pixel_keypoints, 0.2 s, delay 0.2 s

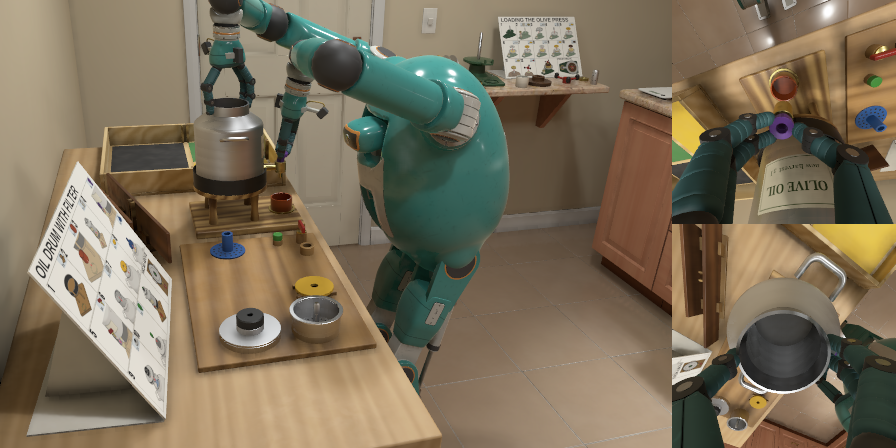R -247 -274 1506, -4 90 42, 63 -30 71, 87, tips 0 -54 145, 12 51 146, -12 51 146. L -129 -178 1586, -26 86 43, -8 43 -90, 16, tips 0 17 145, 12 -18 146, -12 -16 146. Base. Camera 683, 4 -91 -42

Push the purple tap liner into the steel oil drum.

R392247502377332506407321499t500551488i500459493m500459493 L445318501443393505445388497t500476488i500521491m500518492
